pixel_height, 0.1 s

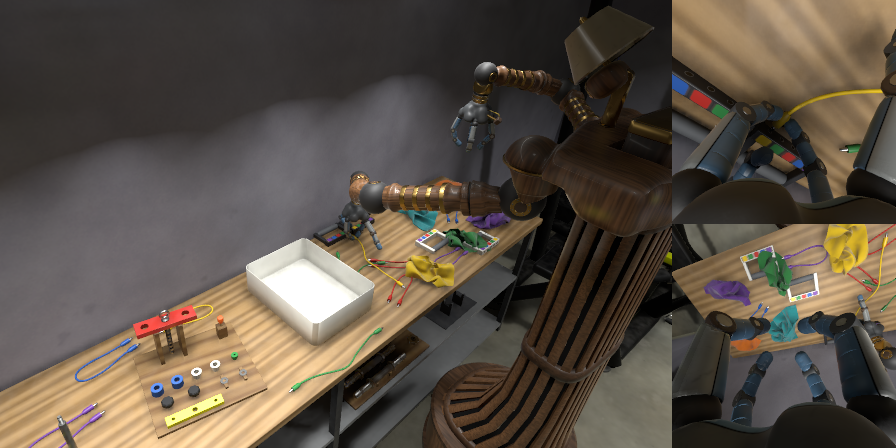R 572 687 1701, 2 100 8, -96 -1 28, 60, tips 0 -40 179, 40 0 179, 0 39 179, -39 0 179. L 145 1147 1687, 1 100 0, 69 0 -73, 162, tips 0 147 155, 15 0 178, 0 -34 132, -15 0 178. Base. Camera 1170, 3 54 84, 100 -5 0

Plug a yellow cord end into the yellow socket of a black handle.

R468143483500500500501t500500500i500500500m500500499r500500500 L353234023500500500499t500501499i496499498m500500500r504500498 B500500500
